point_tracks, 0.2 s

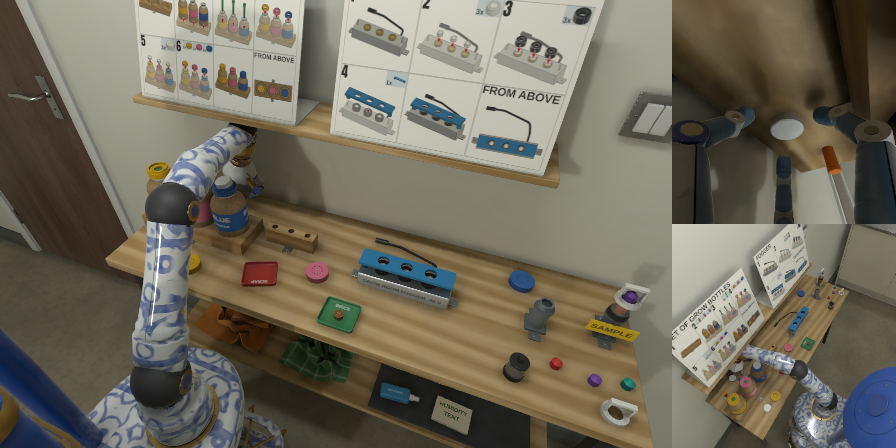R -297 -89 1184, -25 57 78, -96 -3 -28, 70, tips 0 -43 146, 37 21 146, -37 21 146. Base. Camera 747, 0 -75 -66
0: (239.0, 166.3, 1.090)
1: (252.0, 194.2, 1.196)
2: (221.4, 192.7, 1.171)
3: (0.000, -0.043, 0.146)
4: (0.037, 0.021, 0.146)
5: (-0.037, 0.021, 0.146)
base: (0.000, 0.000, 0.000)

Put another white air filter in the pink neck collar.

0: (233.1, 164.7, 1.100)
1: (249.8, 194.4, 1.200)
2: (219.2, 194.3, 1.181)
5: (-0.038, 0.021, 0.146)
